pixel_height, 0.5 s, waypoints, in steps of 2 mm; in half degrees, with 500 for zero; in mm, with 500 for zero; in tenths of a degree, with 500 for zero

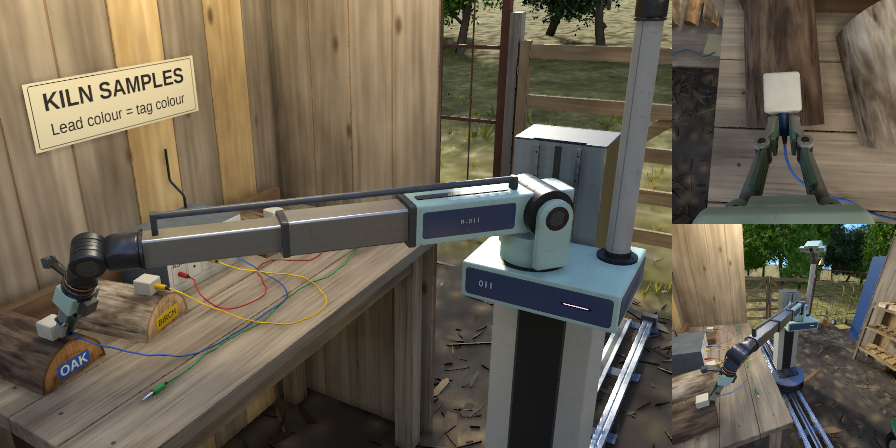R -607 697 1198, -47 84 27, 50 0 87, 13. Base. Camera 1680, -1 37 93, 100 4 0

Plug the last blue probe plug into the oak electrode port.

R065326491500500500521 B500500500
